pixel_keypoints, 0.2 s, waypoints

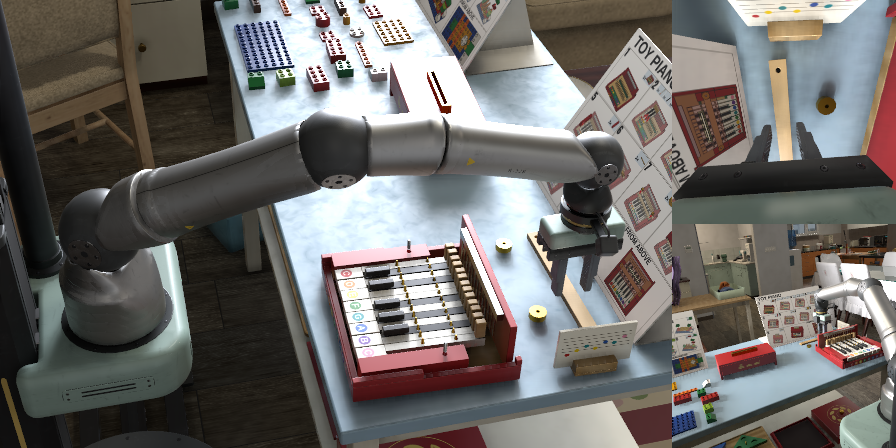R 347 88 1526, 1 78 63, -97 15 -17, 35. Base. Camera 1059, -1 -78 -63

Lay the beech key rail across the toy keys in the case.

R742505506749593505715602506 B500500500
